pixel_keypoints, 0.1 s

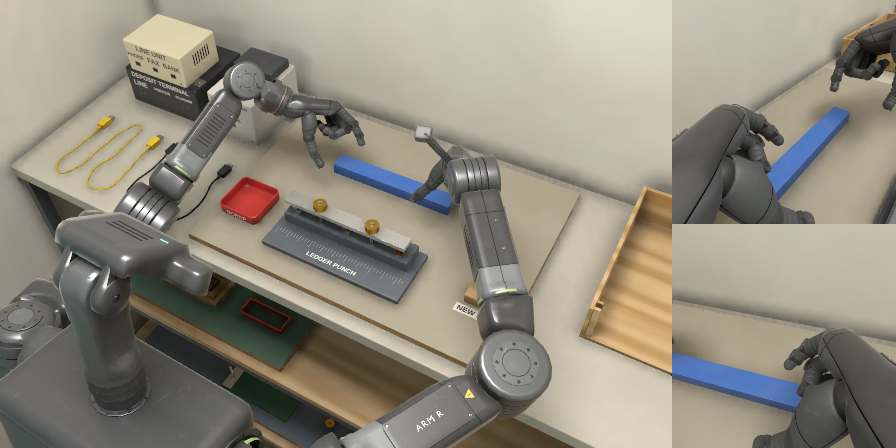R 169 -78 1281, -44 34 83, 54 -64 55, 51, tips 15 2 124, 15 91 126, 6 44 74, -10 40 64, -21 39 59. L 8 -142 1348, 42 85 31, -87 48 -14, 51, tips 15 -2 124, 15 -91 126, 6 -43 74, -10 -40 65, -22 -39 59. Base. Camera 1876, -6 -67 -74

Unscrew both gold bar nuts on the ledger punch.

R605386482567457485586425483t500500500i500501500m500500500r500500501l500500500 L482308473482407487520388477t500500500i500500500m500500499r500500500l501500500 B500500500
